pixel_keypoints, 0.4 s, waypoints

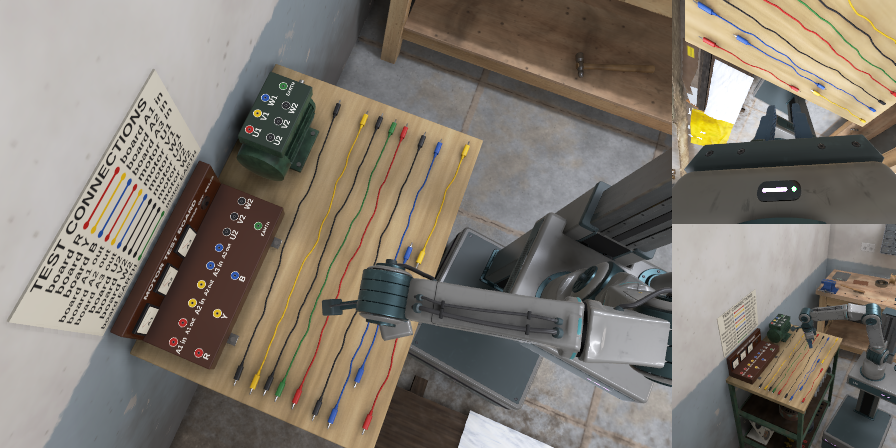R 100 145 891, 15 23 96, -20 -95 25, 23. Base. Camera 1171, 2 -27 -96

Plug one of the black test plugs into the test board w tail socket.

R501629549513662537520628537 B500500500
